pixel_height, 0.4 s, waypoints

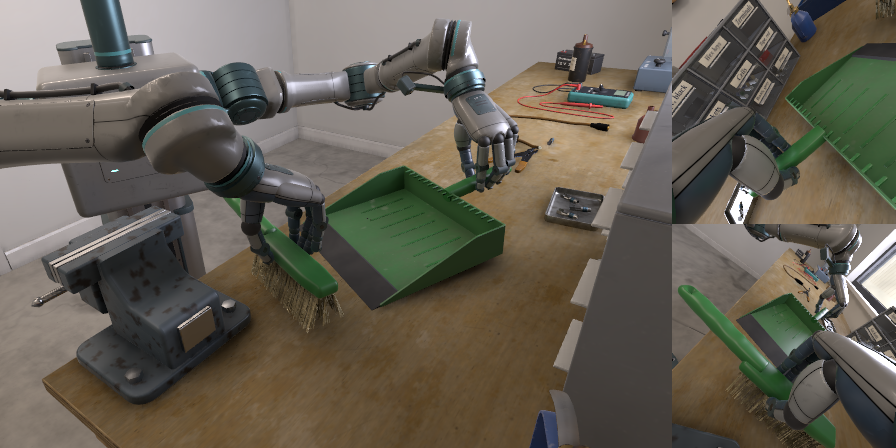R -74 317 507, 1 100 5, 72 -4 69, 31, tips 15 20 122, 21 68 123, 4 66 123, -12 63 119, -28 62 108. L 217 325 697, 10 100 -3, -34 6 94, 17, tips 15 -29 122, 21 -62 123, 4 -61 122, -13 -59 119, -27 -59 108. Camera 395, -2 50 87, 100 3 0

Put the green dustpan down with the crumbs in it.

R285242079500500500486t502524493i499486497m500495498r500496499l500500500 L481178071500499499485t501478492i499511498m500504498r501503499l500500500
